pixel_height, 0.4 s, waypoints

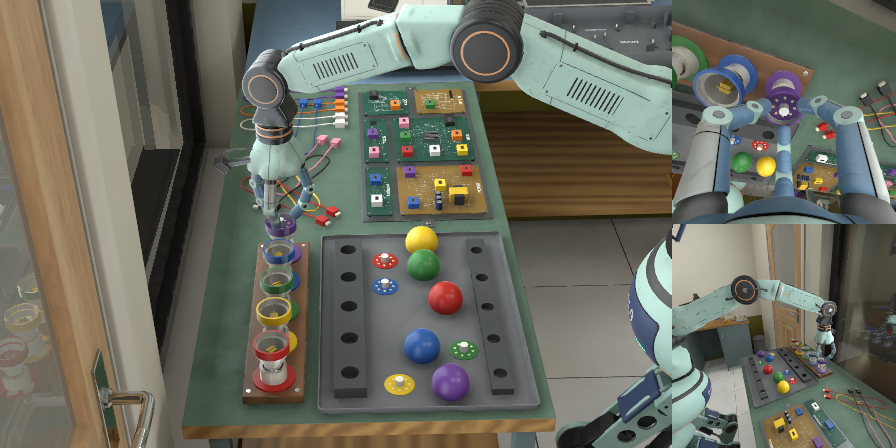R -124 959 1454, 0 100 1, 22 0 98, 35, tips 0 -25 146, 22 13 146, -22 13 146. Base. Camera 1061, -2 56 83, 100 3 0

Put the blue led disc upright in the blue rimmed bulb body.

R308211120500516500484t500505498i494497498m506497498 B500500500
